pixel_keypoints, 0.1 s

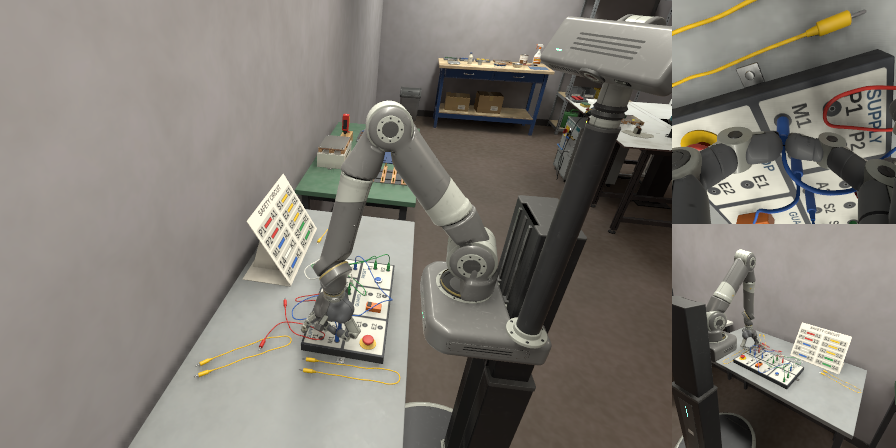R 2 337 1238, 4 79 61, -86 -29 43, 1, tips 0 -14 156, 30 100 174, 0 11 159, -30 107 171. Base. Camera 1844, 2 -86 -51

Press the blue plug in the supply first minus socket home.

R497629507501667508498665505t500522487i500498501m500464474r500502498 B500500500
